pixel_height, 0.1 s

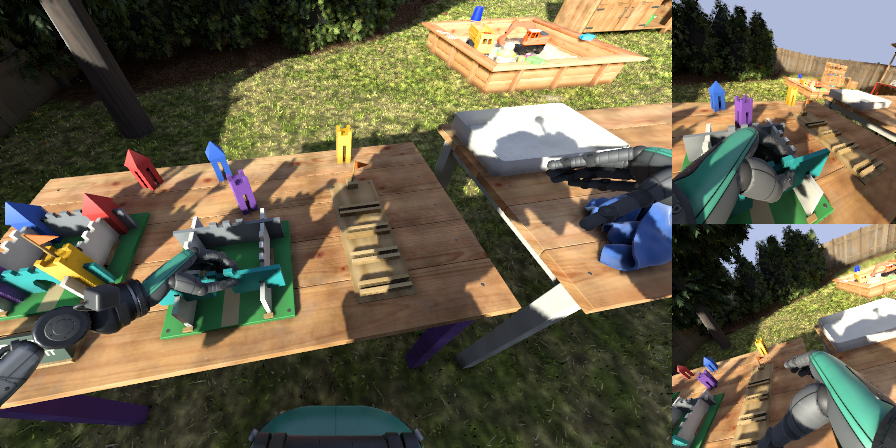R 336 249 270, -81 57 14, 18 1 98, 96, tips 15 -12 123, 21 106 124, 4 106 125, -13 107 122, -28 104 102. L -198 438 233, 75 66 11, 3 13 -99, 3, tips 18 -41 123, 22 -60 123, 5 -57 122, -13 -68 122, -28 -70 110. Base. Head 0 41. Camera 549, 0 77 64, 100 0 0

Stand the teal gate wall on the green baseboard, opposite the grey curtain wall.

R572190300t500500500 L232280100500500500497t502478489i499512495m500509495r500499500l500499500 B500500500
